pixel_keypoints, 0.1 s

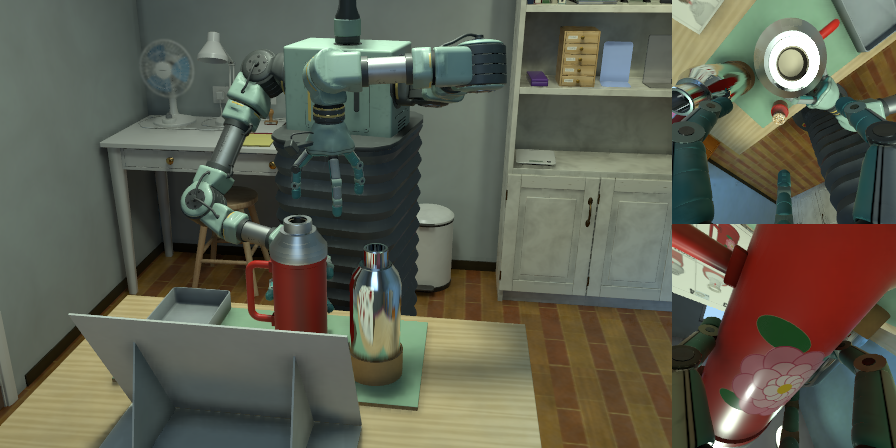R -51 137 1446, 15 36 -92, 99 -6 14, 105, tips 0 -81 145, 35 36 146, -37 36 149. L -10 -54 1402, 2 93 37, -94 -11 33, 126, tips 0 71 147, 61 -36 147, -62 -36 146. Base. Camera 778, -1 -93 -36

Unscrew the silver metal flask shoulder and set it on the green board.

R467563500447603501501597499t501546504i472464488m523466492 L471374483452451505491480460t500499500i501500500m500501500 B500500500
